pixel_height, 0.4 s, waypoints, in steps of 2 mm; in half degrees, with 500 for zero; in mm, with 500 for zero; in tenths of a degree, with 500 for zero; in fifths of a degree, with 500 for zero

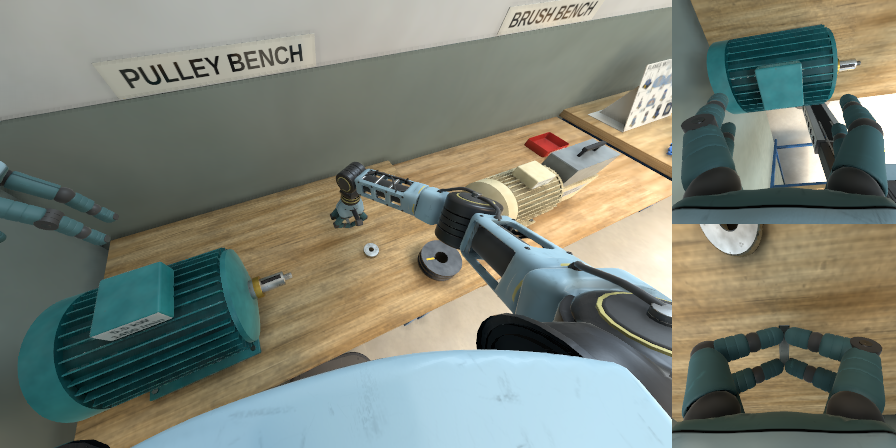R 45 651 456, 0 100 1, -95 1 -31, 0, tips 19 -8 109, 19 9 108, -19 8 109, -19 -8 108. L -374 244 151, 0 100 0, 97 0 25, 112, tips 19 66 131, 19 -66 131, -19 -66 131, -19 66 131. Base. Head -14 55. Camera 1523, 0 82 57, 100 0 0

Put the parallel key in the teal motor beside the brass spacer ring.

R339221471500448503499t500504498i500496497m500495497r500505497 L042235640500500500500 B500500500
